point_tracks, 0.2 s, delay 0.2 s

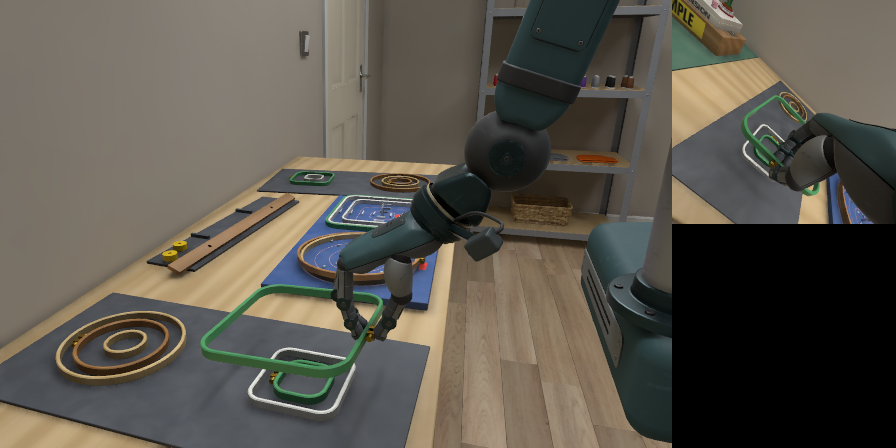R 37 113 560, -4 93 36, -95 -14 27, 8, tips 15 35 124, 21 58 126, 4 58 125. Base. Camera 400, 0 -94 -34
0: (376.1, 224.5, 0.517)
1: (380.6, 328.2, 0.556)
2: (356.3, 323.2, 0.564)
3: (0.015, 0.035, 0.124)
4: (0.021, 0.058, 0.126)
5: (0.004, 0.058, 0.125)
base: (0.000, 0.000, 0.000)

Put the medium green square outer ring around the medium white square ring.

0: (369.4, 210.6, 0.514)
1: (370.5, 315.3, 0.554)
2: (352.9, 311.7, 0.559)
3: (0.017, 0.050, 0.119)
4: (0.021, 0.047, 0.122)
5: (0.005, 0.052, 0.123)
